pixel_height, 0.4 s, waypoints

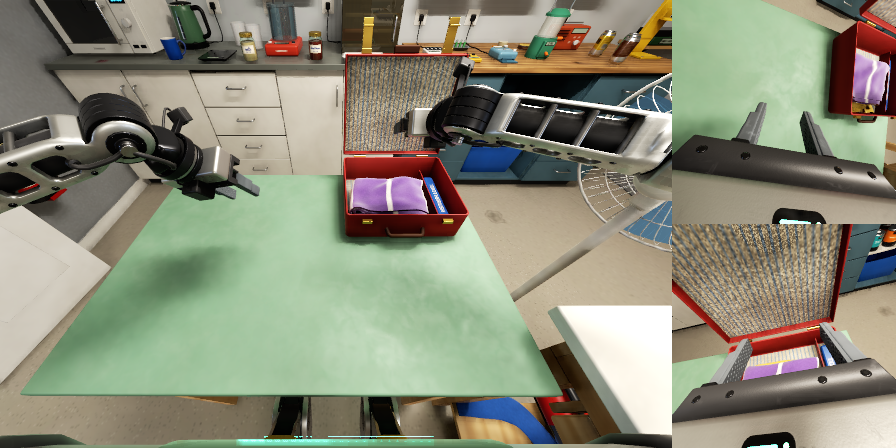R 197 248 517, 0 52 85, 100 0 0, 95. L -193 301 354, 31 84 45, 95 -27 -14, 48. Base. Head 0 49. Camera 462, 0 75 66, 100 0 0

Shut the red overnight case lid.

R418095279514500500500 L241191161 B500500500
